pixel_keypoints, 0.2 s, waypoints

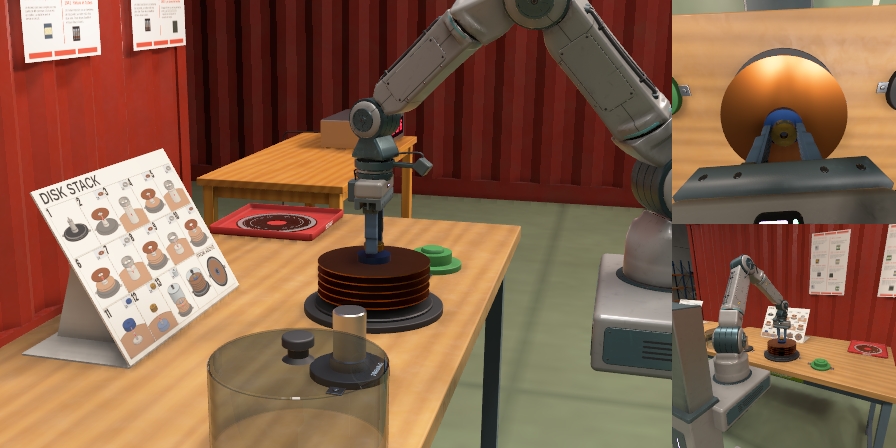R 67 35 1616, 0 97 24, -25 23 -94, 34. Base. Camera 547, 0 -97 -24

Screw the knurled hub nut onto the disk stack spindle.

R536428500539522497534532503 B500500500
